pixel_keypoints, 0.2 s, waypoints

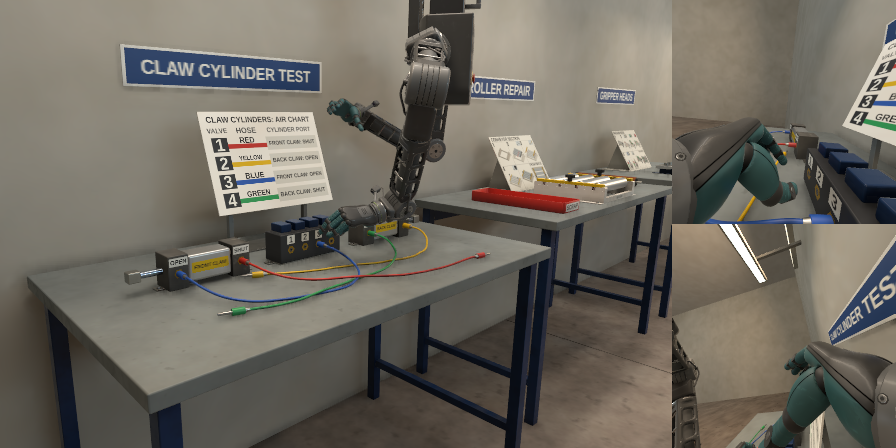R 43 -355 1719, 11 60 -80, -71 -51 -48, 96, tips 15 -12 123, 21 106 124, 4 106 125, -13 107 122. L -26 23 1416, -76 58 29, 48 21 85, 16, tips 15 -25 124, 15 -69 126, 6 -44 74, -10 -40 66. Base. Camera 413, 1 -98 -21

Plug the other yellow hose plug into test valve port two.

R508319500t500500500i500500500m500500500r500500500 L521472502488512487483508491t500500500i500500499m500500500r500500500 B500500500
